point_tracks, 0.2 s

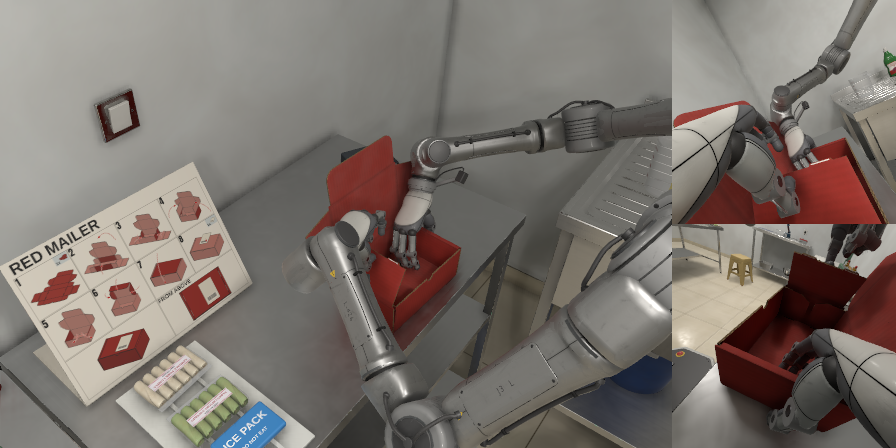R 200 72 1440, 24 85 47, -65 50 -57, 55, tips 13 15 134, 25 86 135, 6 87 135, -11 88 131. L 84 44 1251, 39 34 86, -33 92 -21, 24, tips 15 -23 122, 17 -79 124, 7 -47 80, -11 -43 71. Base. Camera 1001, 1 -77 -64
0: (412.2, 209.6, 1.383)
1: (430.5, 245.6, 1.461)
2: (411.9, 262.7, 1.419)
3: (0.013, 0.015, 0.134)
4: (0.025, 0.086, 0.135)
5: (0.006, 0.087, 0.135)
6: (-0.011, 0.088, 0.131)
10: (355.2, 224.7, 1.148)
11: (373.2, 254.7, 1.246)
12: (380.0, 234.6, 1.255)
13: (0.015, -0.023, 0.122)
14: (0.017, -0.079, 0.124)
15: (0.007, -0.047, 0.080)
16: (-0.011, -0.043, 0.071)
base: (0.000, 0.000, 0.000)

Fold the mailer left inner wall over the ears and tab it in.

0: (411.7, 212.0, 1.385)
1: (430.9, 247.2, 1.464)
2: (412.2, 264.8, 1.422)
6: (-0.013, 0.092, 0.132)
10: (332.5, 243.4, 1.115)
11: (356.2, 268.2, 1.215)
12: (362.6, 246.7, 1.221)
13: (0.015, -0.022, 0.122)
15: (0.007, -0.047, 0.081)
